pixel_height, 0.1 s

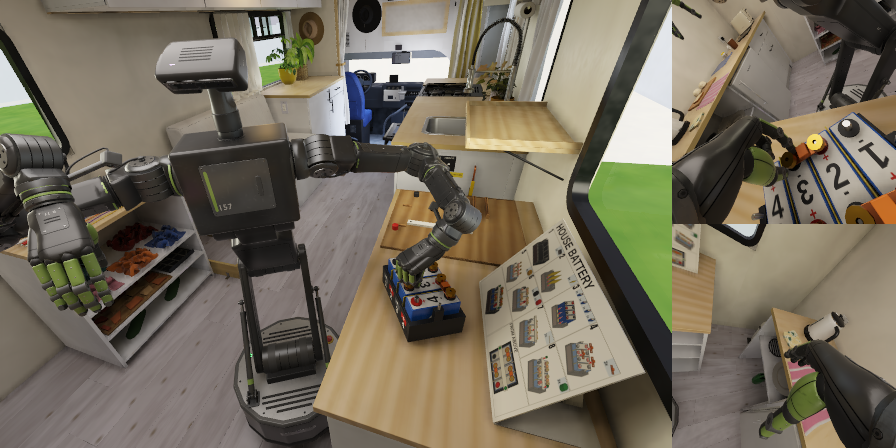R -423 344 377, -1 100 0, 55 0 -83, 96, tips 15 -12 123, 21 106 124, 4 106 125, -13 107 122, -28 104 102. L 159 592 585, 0 100 -2, 99 1 17, 2, tips 1 -34 125, 29 -59 126, 7 -44 70, -10 -42 61, -22 -40 55. Base. Camera 726, -4 56 83, 100 7 0

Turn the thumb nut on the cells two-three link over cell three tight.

R101279382t500500500 L409280133500500500505t502504499i499494499m500500500r500500499l501500499 B500500500
